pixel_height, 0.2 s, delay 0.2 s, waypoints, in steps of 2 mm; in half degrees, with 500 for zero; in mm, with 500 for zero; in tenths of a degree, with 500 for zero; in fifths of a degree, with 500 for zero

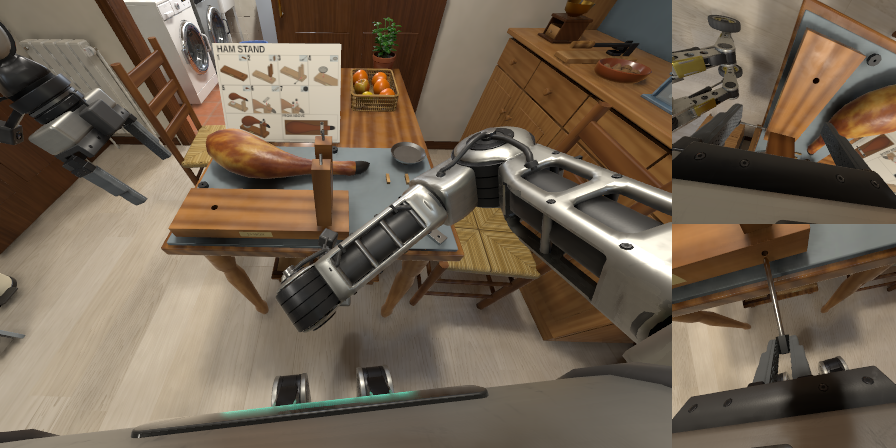R -31 462 187, 1 90 44, 100 0 -2, 16. L -331 272 318, 34 94 3, -9 0 100, 110. Base. Head -5 53. Camera 1268, 0 80 60, 100 0 0

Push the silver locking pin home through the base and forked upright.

R321279403500500500484 L149172498 B501500500
